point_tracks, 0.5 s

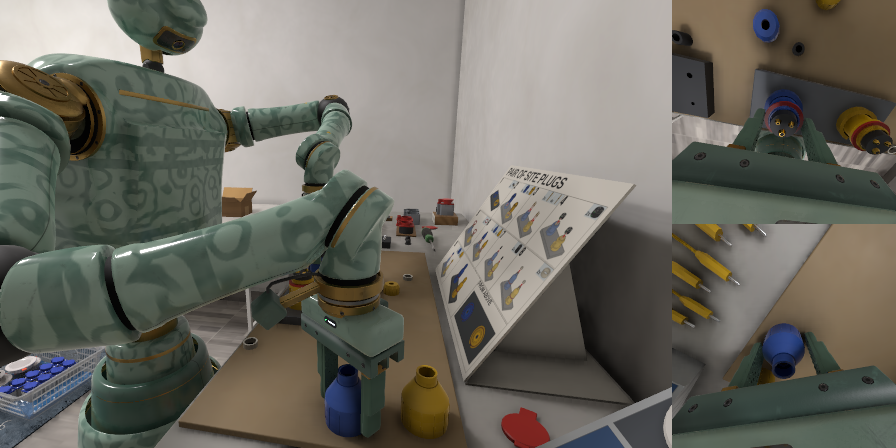R 14 197 368, 1 97 23, -64 -17 75, 58. L -36 65 728, 0 98 22, -19 21 -96, 52. Camera 303, -1 -98 -22
0: (347.7, 301.2, 0.341)
1: (373.0, 422.9, 0.338)
2: (326.0, 382.5, 0.397)
10: (317.7, 198.4, 0.702)
11: (314.4, 257.8, 0.694)
12: (322.2, 248.0, 0.763)

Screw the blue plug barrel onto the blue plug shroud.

0: (346.0, 292.8, 0.345)
1: (365.2, 407.8, 0.349)
2: (329.9, 379.2, 0.393)
10: (317.7, 193.3, 0.701)
11: (313.7, 253.6, 0.687)
12: (322.6, 242.8, 0.766)
